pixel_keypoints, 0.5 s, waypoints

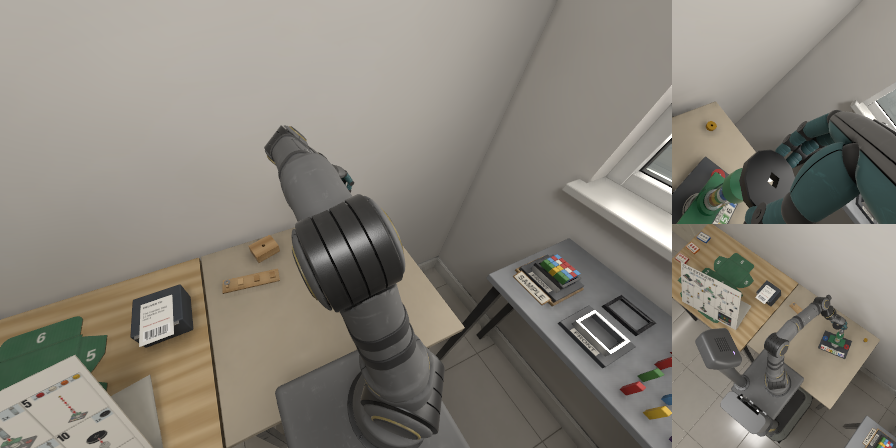R -7 -71 692, 1 64 77, 83 -43 35, 49, tips 13 6 105, 18 68 105, 3 67 105. Base. Camera 749, 0 -67 -74

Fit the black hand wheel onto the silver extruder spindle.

R510394517501459518518446513t500512500i500493499m500496499 B500500500
